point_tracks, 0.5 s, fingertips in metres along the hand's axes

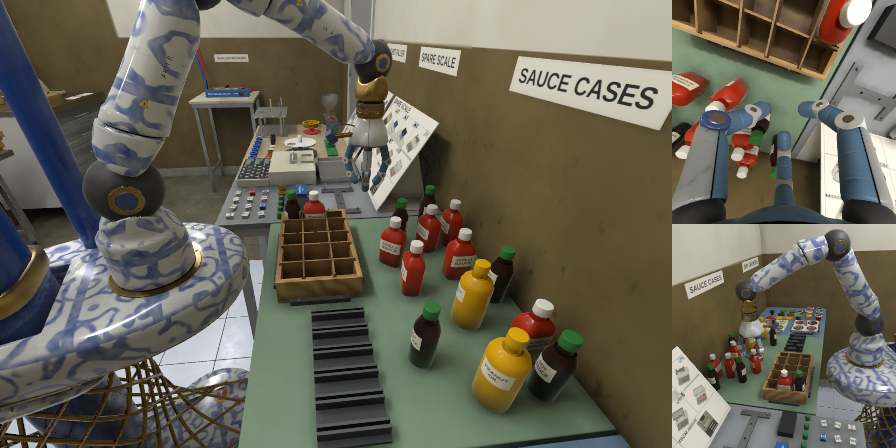R 70 -103 728, -1 85 52, 10 -52 85, 38, tips 0 -27 147, 24 14 147, -24 14 147. Base. Camera 465, 0 -85 -53
0: (367.8, 128.8, 0.665)
1: (364.4, 184.9, 0.704)
2: (364.7, 175.1, 0.753)
3 thumb: (0.000, -0.027, 0.147)
4 index: (0.024, 0.014, 0.147)
5 middle: (-0.024, 0.014, 0.147)
base: (0.000, 0.000, 0.000)

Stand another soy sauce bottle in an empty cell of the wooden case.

0: (407.2, 139.8, 0.662)
1: (401.0, 195.5, 0.700)
2: (400.8, 184.8, 0.750)
4 index: (0.024, 0.014, 0.146)
